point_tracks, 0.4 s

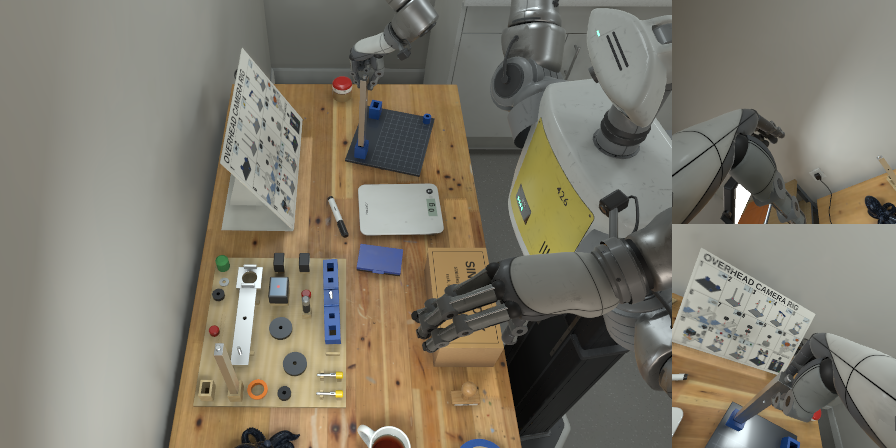R 72 -359 1459, -3 62 79, -95 -26 17, 3, tips 16 35 134, 17 61 135, 7 48 68, -11 46 60. L 147 111 624, -47 61 64, 86 17 48, 104, tips 9 10 133, 25 -112 135, 6 -113 135, -11 -113 131. Base. Camera 1229, 0 -59 -81
0: (366.3, 42.5, 1.365)
1: (367.4, 84.0, 1.457)
2: (358.7, 82.0, 1.461)
3: (0.016, 0.035, 0.134)
4: (0.017, 0.061, 0.135)
5: (0.007, 0.048, 0.068)
6: (-0.011, 0.046, 0.060)
10: (546.6, 262.9, 0.548)
11: (509.0, 328.6, 0.654)
12: (424.4, 319.4, 0.595)
13: (0.009, 0.010, 0.133)
14: (0.025, -0.112, 0.135)
15: (0.006, -0.113, 0.135)
16: (-0.011, -0.113, 0.131)
base: (0.000, 0.000, 0.000)

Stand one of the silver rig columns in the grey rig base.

0: (366.3, 43.6, 1.367)
1: (366.8, 84.9, 1.459)
2: (359.3, 83.2, 1.463)
3: (0.023, 0.066, 0.121)
4: (0.023, 0.033, 0.121)
6: (-0.011, 0.045, 0.061)
10: (547.1, 263.6, 0.547)
11: (509.3, 329.2, 0.654)
12: (424.8, 320.1, 0.594)
